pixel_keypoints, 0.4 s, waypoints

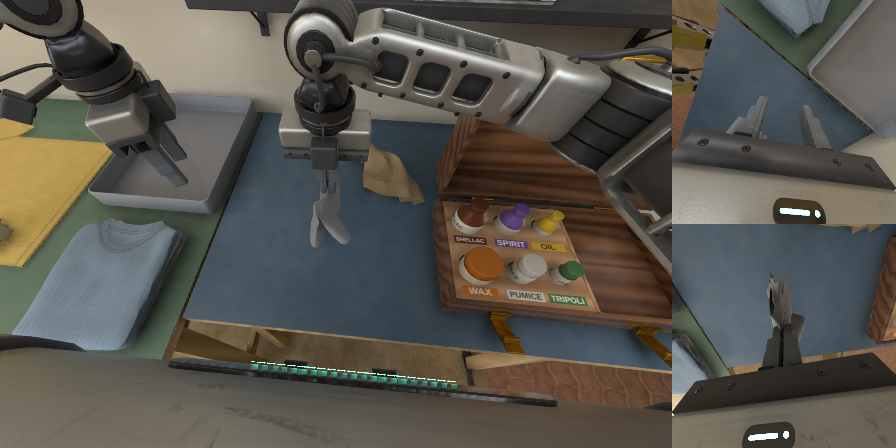R -12 -65 420, 0 53 85, 100 5 -3, 3. L -241 -89 393, 7 51 86, -32 -80 51, 45. Base. Head 5 58. Camera 485, 0 -53 -85

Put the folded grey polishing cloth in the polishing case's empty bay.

R492338486485438488502437488 L278297499 B500500500
